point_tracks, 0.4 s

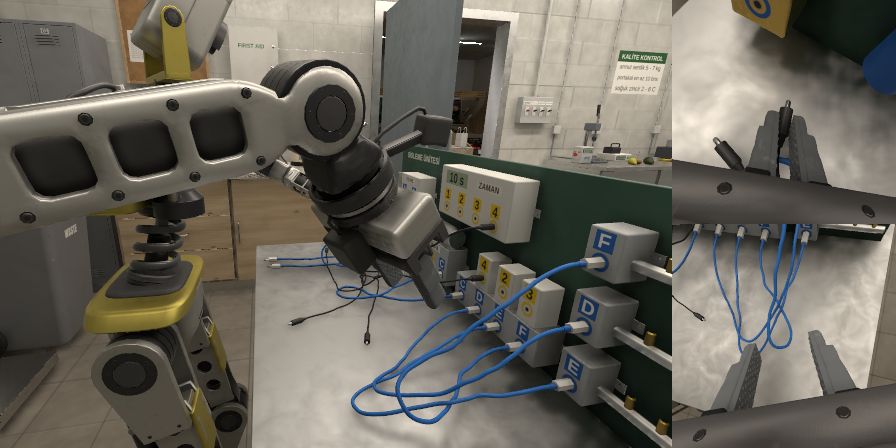R 78 62 357, 46 68 57, 60 24 -77, 45. L 131 69 1174, 57 62 53, 49 25 -83, 11. Base. Camera 445, 1 -96 -29
0: (361.8, 199.5, 0.288)
1: (387.8, 271.5, 0.382)
2: (436.3, 294.9, 0.332)
10: (354.2, 221.2, 1.110)
11: (376.1, 244.6, 1.161)
12: (370.7, 241.9, 1.187)
base: (0.000, 0.000, 0.000)

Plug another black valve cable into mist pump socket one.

0: (361.6, 199.4, 0.288)
1: (387.7, 271.4, 0.382)
2: (436.2, 294.7, 0.332)
10: (330.1, 216.4, 1.140)
11: (353.7, 239.9, 1.182)
12: (351.4, 238.0, 1.200)
